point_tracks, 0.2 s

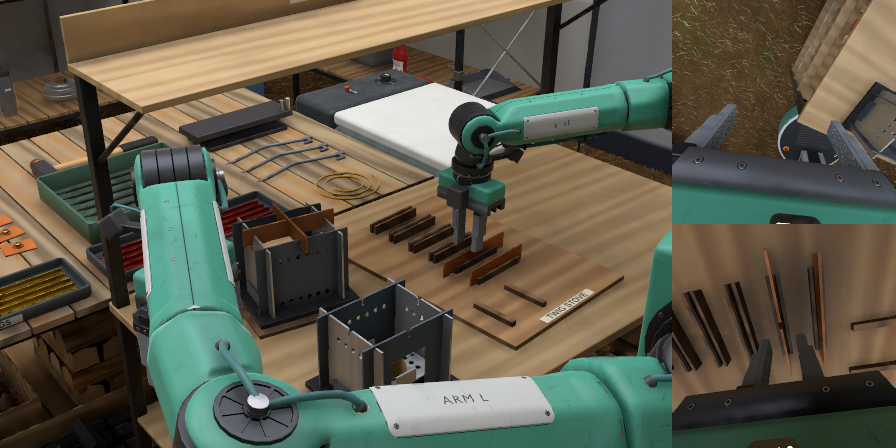R 230 28 1551, 2 89 46, 67 33 -66, 30. L -158 141 1008, 3 88 47, 58 -40 71, 110. Base. Camera 820, -2 -88 -47
0: (470.8, 176.3, 1.496)
1: (456.2, 234.3, 1.568)
2: (478.2, 244.2, 1.535)
10: (183.4, 256.1, 0.952)
11: (233.1, 320.8, 1.054)
12: (152.8, 377.9, 0.962)
base: (0.000, 0.000, 0.000)

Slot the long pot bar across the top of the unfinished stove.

0: (470.6, 184.2, 1.503)
1: (456.1, 241.6, 1.575)
2: (478.2, 251.6, 1.542)
10: (183.3, 256.2, 0.952)
11: (233.0, 320.7, 1.054)
12: (152.8, 377.9, 0.962)
